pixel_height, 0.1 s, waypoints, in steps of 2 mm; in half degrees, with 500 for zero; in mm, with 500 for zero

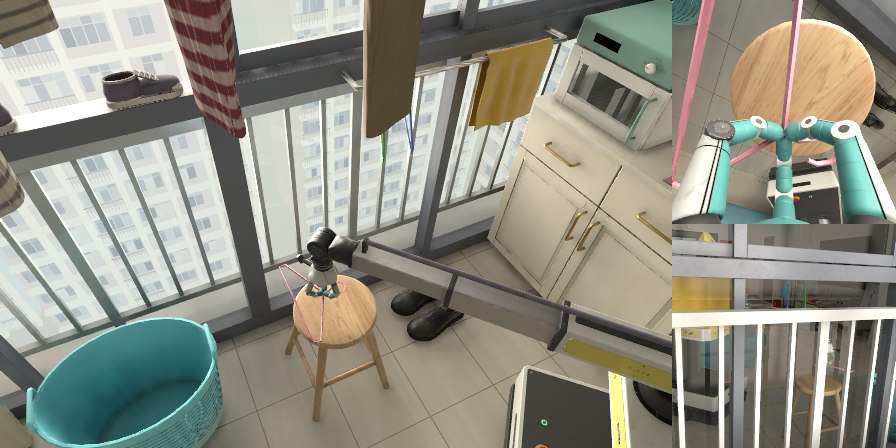R -44 1213 867, -1 100 0, 91 1 42, 3, tips 0 -10 132, 8 5 132, -8 5 132. Camera 1768, 0 72 70, 100 0 0

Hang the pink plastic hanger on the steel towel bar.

R322284302500500500497t500508494i490493491m511494491
